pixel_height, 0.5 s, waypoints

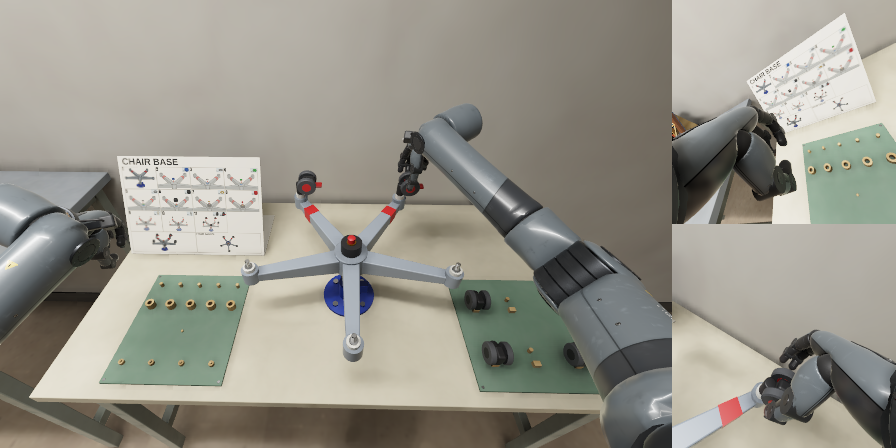R 190 454 672, -17 98 -1, -1 1 100, 64, tips 17 6 124, 27 87 125, 6 87 125, -13 40 67. L -439 455 400, 0 100 1, 34 1 -94, 10, tips 18 -28 108, 26 -65 109, 6 -43 75, -13 -41 67. Base. Head -10 43. Camera 716, 0 68 73, 100 0 0

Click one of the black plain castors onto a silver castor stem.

R421171295500507501501t500499500i500501500m500501500r500500500 L116253261500500500501t500501500i500500500m500500500r500500499 B500500500
